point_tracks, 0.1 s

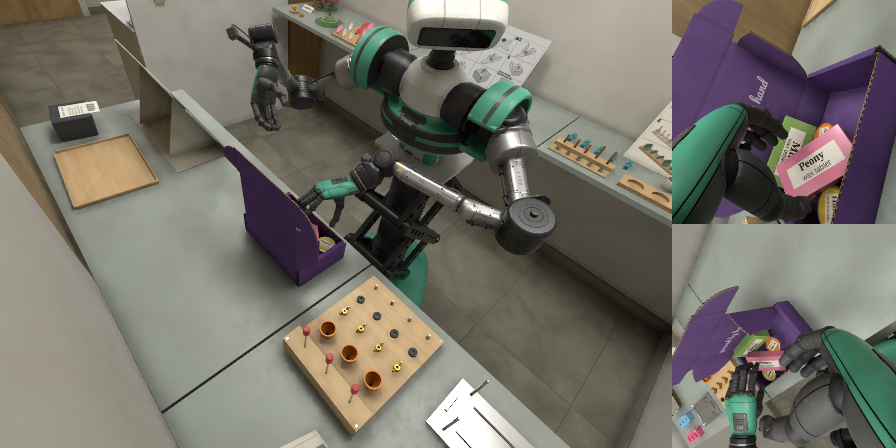R -153 -280 872, 55 76 -35, -58 64 51, 60, tips 15 10 124, 21 84 125, 4 85 125, -12 85 122, -27 87 109. L -47 -14 883, -35 85 39, 93 26 26, 68, tips 15 -5 125, 21 -88 125, 5 -88 125, -12 -89 122, -27 -91 109. Base. Camera 1574, 11 -68 -73
0: (253.3, 83.9, 0.914)
1: (282.8, 100.3, 0.852)
2: (267.6, 125.4, 0.892)
3: (0.015, 0.010, 0.124)
4: (0.021, 0.084, 0.125)
5: (0.004, 0.085, 0.125)
6: (-0.012, 0.085, 0.122)
7: (-0.027, 0.087, 0.109)
10: (332.9, 175.4, 0.836)
11: (332.5, 222.0, 0.894)
12: (300.4, 212.9, 0.871)
13: (0.015, -0.005, 0.125)
14: (0.021, -0.088, 0.125)
15: (0.005, -0.088, 0.125)
16: (-0.012, -0.089, 0.122)
17: (-0.027, -0.091, 0.109)
base: (0.000, 0.000, 0.000)

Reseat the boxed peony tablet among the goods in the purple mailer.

0: (253.2, 84.0, 0.914)
1: (282.7, 100.4, 0.852)
2: (267.5, 125.5, 0.893)
6: (-0.012, 0.086, 0.122)
10: (330.8, 179.5, 0.839)
11: (330.6, 225.6, 0.898)
12: (298.6, 216.6, 0.875)
15: (0.004, -0.088, 0.125)
